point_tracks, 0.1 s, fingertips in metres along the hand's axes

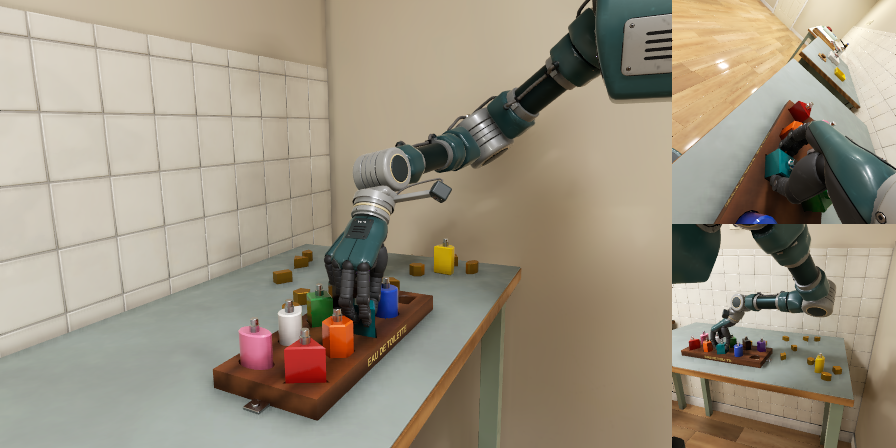R 44 129 717, 4 98 19, -47 18 -87, 25, tips 15 25 124, 24 65 126, 6 66 125, -10 43 56, -22 41 51. Base. Camera 316, -3 -98 -18
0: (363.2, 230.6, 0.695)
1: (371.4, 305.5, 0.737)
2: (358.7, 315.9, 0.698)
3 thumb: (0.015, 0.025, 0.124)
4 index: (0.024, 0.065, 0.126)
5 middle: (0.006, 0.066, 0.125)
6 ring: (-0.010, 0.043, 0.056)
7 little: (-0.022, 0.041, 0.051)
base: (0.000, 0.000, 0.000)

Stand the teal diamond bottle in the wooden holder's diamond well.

0: (363.0, 231.1, 0.695)
1: (369.5, 307.5, 0.731)
2: (360.8, 314.7, 0.704)
3 thumb: (0.016, 0.033, 0.122)
4 index: (0.023, 0.061, 0.125)
5 middle: (0.006, 0.063, 0.124)
6 ring: (-0.010, 0.044, 0.055)
7 little: (-0.021, 0.041, 0.051)
